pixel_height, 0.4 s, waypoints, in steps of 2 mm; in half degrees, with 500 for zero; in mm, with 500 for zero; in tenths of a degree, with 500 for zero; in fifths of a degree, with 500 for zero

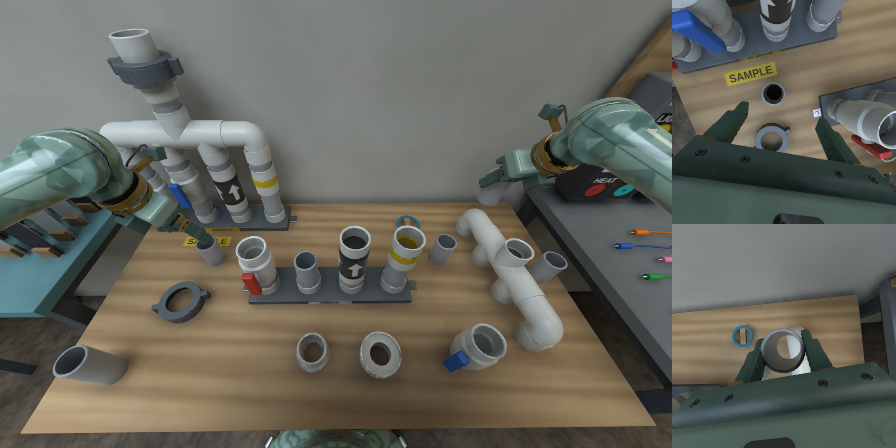R 366 355 425, -8 86 51, 99 0 15, 48. L -311 386 310, 12 96 24, 90 -1 -43, 94. Base. Head 0 50. Camera 1273, 0 77 64, 100 0 0

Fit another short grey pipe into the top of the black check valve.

R455181484499459500485 L185228444 B500500500
